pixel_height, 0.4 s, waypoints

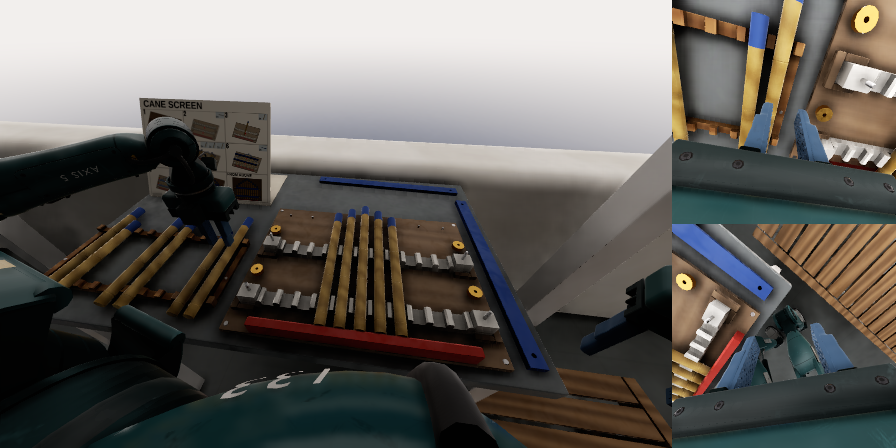R 335 288 78, -1 100 0, 69 1 -72, 61. L -247 344 335, 1 100 -1, 99 -1 -13, 27. Base. Head 22 42. Camera 426, 0 67 74, 100 0 0

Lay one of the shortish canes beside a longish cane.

R634368138 L213240075500500501500 B500500500
